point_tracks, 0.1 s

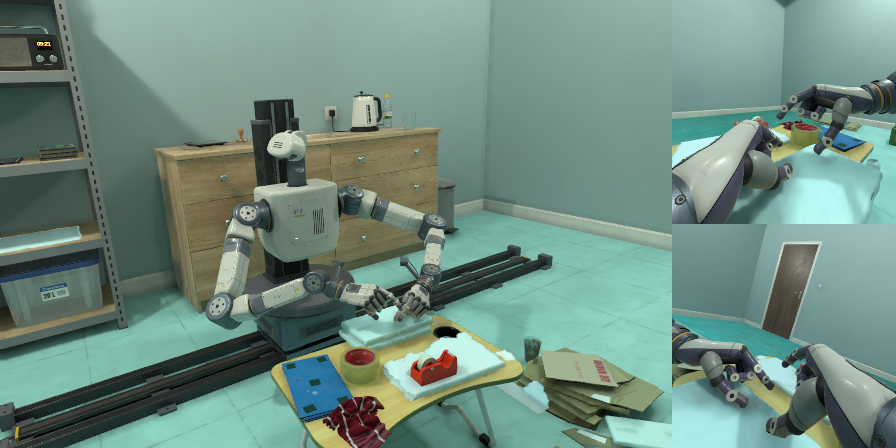R 148 256 1318, 69 69 21, 61 -40 -68, 53, tips 10 1 124, 21 93 125, 6 45 63, -10 43 56, -22 42 51. L 187 284 1367, -67 71 -23, -10 23 97, 12, tips 13 -42 123, 12 -93 127, 6 -45 62, -10 -43 56, -22 -42 51. Base. Camera 978, -5 -96 -27
0: (357.3, 282.9, 1.293)
1: (376.9, 313.2, 1.343)
2: (393.8, 306.4, 1.293)
3: (0.010, 0.001, 0.124)
4: (0.021, 0.093, 0.125)
5: (0.006, 0.045, 0.063)
6: (-0.010, 0.043, 0.056)
7: (-0.022, 0.042, 0.051)
10: (420.6, 286.7, 1.395)
11: (395.0, 316.1, 1.382)
12: (397.4, 315.8, 1.352)
13: (0.013, -0.042, 0.123)
14: (0.012, -0.093, 0.127)
15: (0.006, -0.045, 0.062)
16: (-0.010, -0.043, 0.056)
17: (-0.022, -0.042, 0.051)
base: (0.000, 0.000, 0.000)

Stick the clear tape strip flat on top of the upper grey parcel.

0: (354.2, 280.6, 1.305)
1: (372.4, 313.4, 1.347)
2: (390.1, 304.6, 1.303)
5: (0.006, 0.044, 0.063)
6: (-0.011, 0.042, 0.056)
7: (-0.021, 0.041, 0.051)
10: (420.6, 286.7, 1.395)
11: (395.0, 316.0, 1.382)
12: (397.3, 315.8, 1.352)
13: (0.013, -0.043, 0.123)
14: (0.011, -0.095, 0.127)
